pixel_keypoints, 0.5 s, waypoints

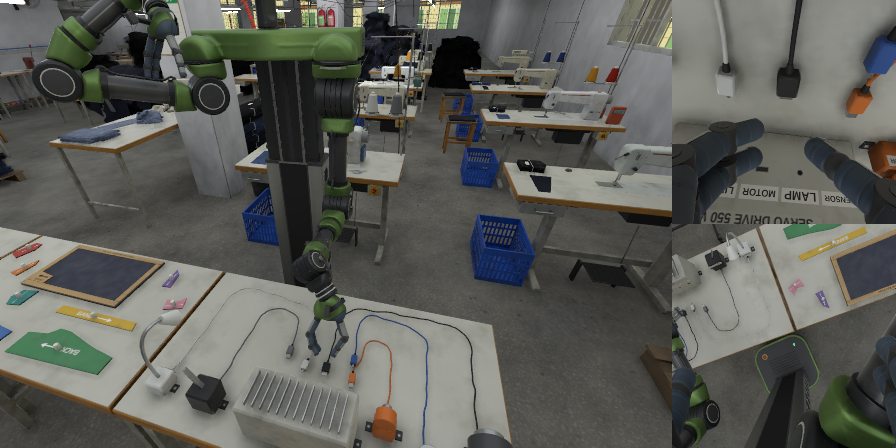R -473 -422 852, -6 95 31, -85 -21 48, 126, tips 0 -75 146, 12 74 147, -12 74 147. L -29 348 846, -10 99 2, 98 11 -19, 29, tips 0 24 146, 12 -23 147, -12 -23 147. Base. Camera 1646, -2 -83 -56

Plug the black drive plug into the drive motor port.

R325199500 L491639481499698514479692516t500500500i500500499m500500499 B500500500
